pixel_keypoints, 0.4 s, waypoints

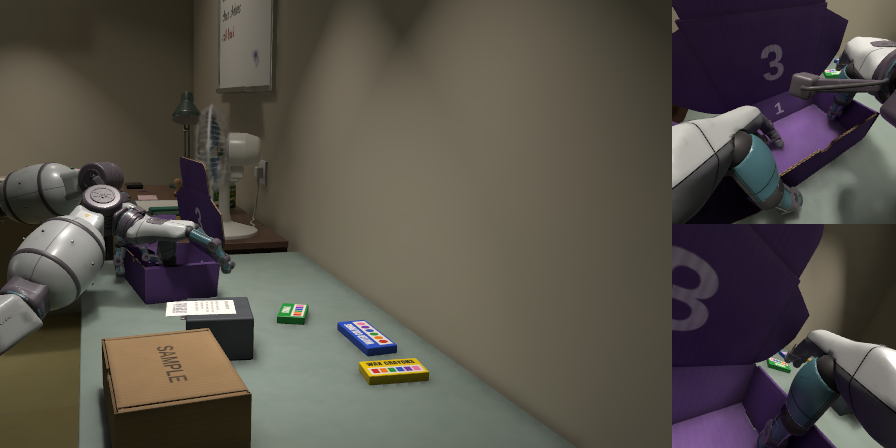R -284 109 1319, 49 86 13, 82 -40 -41, 119, tips 25 -13 152, 30 128 154, 6 130 155. L -453 111 1469, -1 97 -24, -95 -8 -29, 52, tips 22 -8 153, 24 -106 154, 8 -54 91. Base. Camera 416, 4 -98 -18

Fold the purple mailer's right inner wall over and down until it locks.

R337505501345595498389561504t485507499i500501500m500500499 L314504502293575502321579501t499499500i498501500m500500500 B500500500
